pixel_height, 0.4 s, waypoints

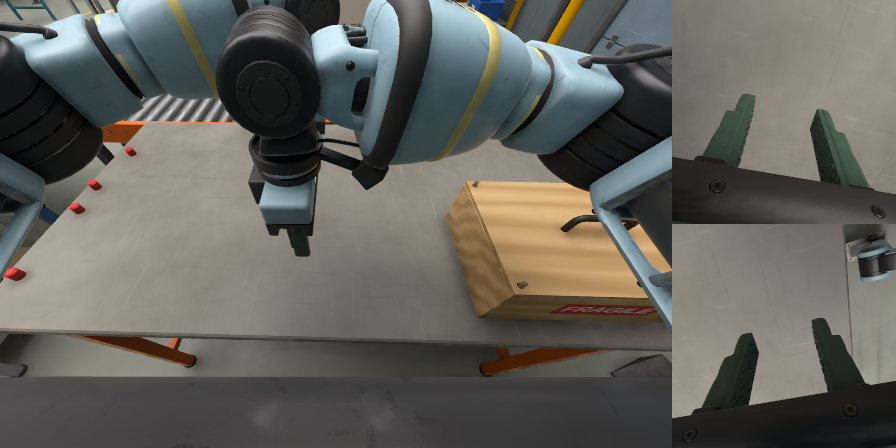R -46 285 199, 1 100 0, -2 0 -100, 45. L -40 283 385, 0 100 1, 0 -1 100, 46. Base. Head 0 53. Camera 479, 0 80 60, 100 0 0

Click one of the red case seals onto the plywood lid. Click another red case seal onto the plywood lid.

R303232194 L314151197 B500571502
